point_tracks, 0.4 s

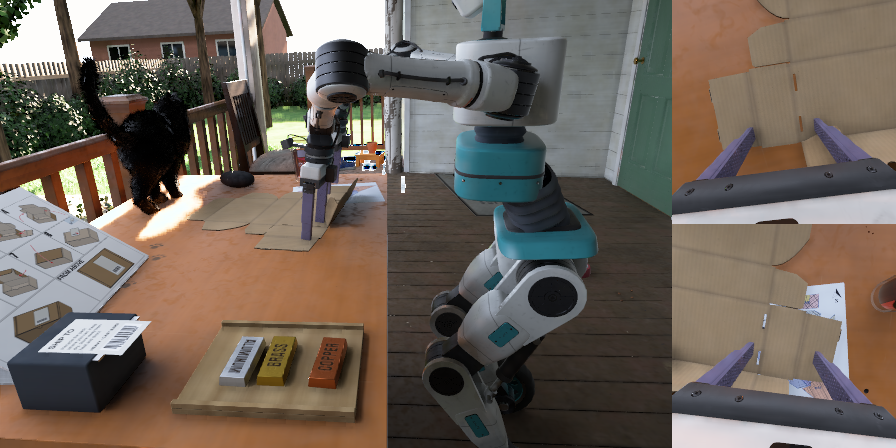R -16 -122 1407, -8 92 37, 20 -35 92, 110. L -56 4 1136, -8 92 38, 24 -35 91, 109. Base. Camera 413, -5 -94 -35
0: (333.1, 145.0, 1.362)
1: (325.3, 189.4, 1.347)
2: (334.0, 177.9, 1.466)
10: (316.0, 178.6, 1.091)
11: (319.6, 216.1, 1.194)
12: (305.0, 234.4, 1.077)
base: (0.000, 0.000, 0.000)

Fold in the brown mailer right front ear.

0: (357.9, 141.5, 1.422)
1: (346.9, 183.3, 1.410)
2: (354.3, 172.8, 1.528)
10: (315.9, 184.4, 1.095)
11: (319.3, 221.3, 1.199)
12: (304.7, 240.1, 1.081)
